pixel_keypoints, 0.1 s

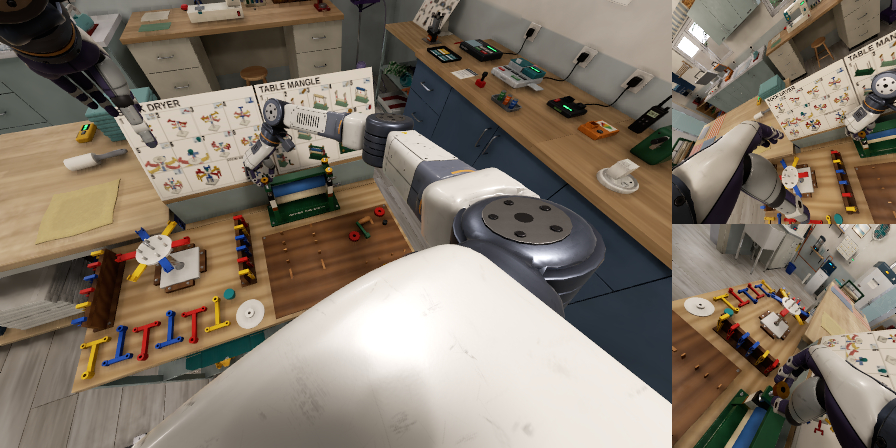R -238 -146 748, 0 54 84, -89 38 -24, 17, tips 15 29 124, 24 61 126, 6 62 125, -10 43 55, -22 42 51. L -317 -165 360, 0 54 84, 63 66 -42, 96, tips 15 12 123, 21 -106 124, 4 -106 125, -13 -107 122, -28 -104 102. Base. Head -39 57. Camera 782, 0 -54 -84

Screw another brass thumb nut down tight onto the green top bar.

R418392505432433502426436507t501514496i499493498m500493497r500500500l500500500 L228203500 B500500500 E500500
